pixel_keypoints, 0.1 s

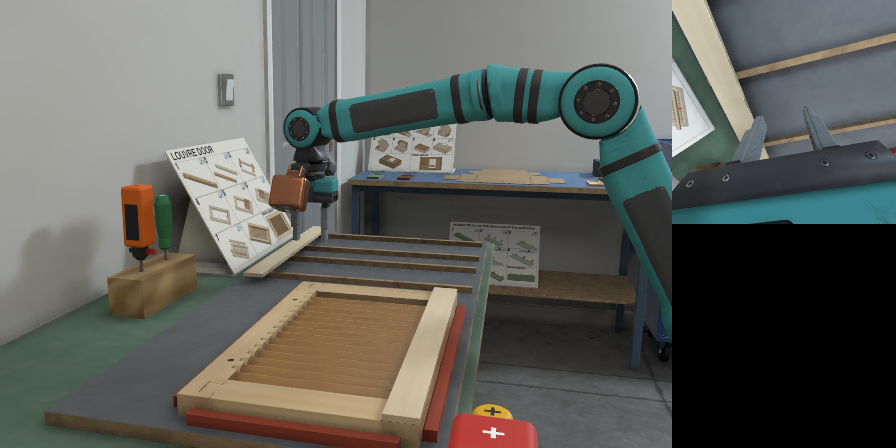R -54 23 1366, 0 98 19, 97 5 -25, 50. Camera 387, 0 -98 -20

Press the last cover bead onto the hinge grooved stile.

R462427551448506550478507551
